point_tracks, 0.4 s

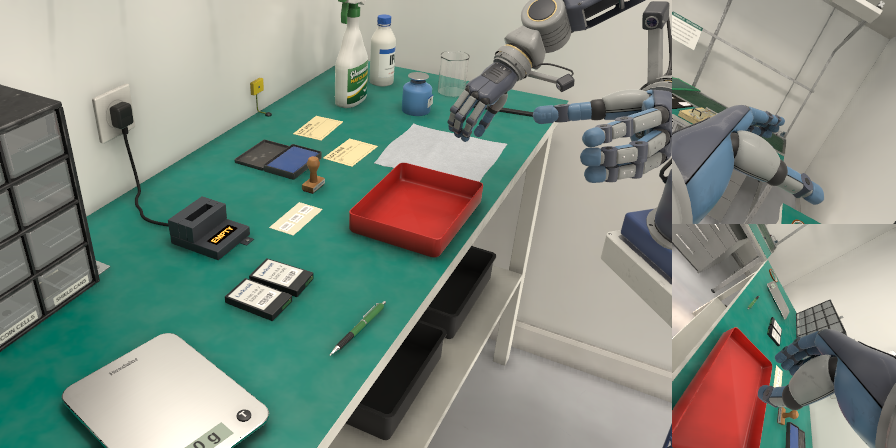R 228 -154 1178, -32 80 50, -66 19 -73, 34, tips 13 15 104, 18 62 105, 3 62 105, -10 63 102. L 191 -79 579, -99 13 -7, -12 -37 92, 81, tips 13 10 103, 18 -89 104, 3 -89 105, -11 -90 102. Camera 669, 1 -84 -54
0: (502.3, 65.3, 1.118)
1: (479.0, 129.4, 1.198)
2: (462.2, 132.4, 1.159)
3: (0.013, 0.015, 0.104)
4: (0.018, 0.062, 0.105)
5: (0.003, 0.062, 0.105)
6: (-0.010, 0.063, 0.102)
10: (705.4, 110.9, 0.588)
11: (543.4, 113.8, 0.626)
12: (595.1, 143.4, 0.533)
13: (0.013, 0.010, 0.103)
14: (0.018, -0.089, 0.104)
15: (0.003, -0.089, 0.105)
16: (-0.011, -0.090, 0.102)

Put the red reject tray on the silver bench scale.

0: (490.1, 75.9, 1.220)
1: (456.9, 132.5, 1.291)
2: (450.1, 135.8, 1.246)
3: (0.013, 0.017, 0.104)
4: (0.018, 0.061, 0.105)
5: (0.003, 0.061, 0.105)
6: (-0.010, 0.062, 0.102)
10: (705.2, 110.9, 0.589)
11: (543.3, 113.7, 0.626)
12: (595.0, 143.2, 0.533)
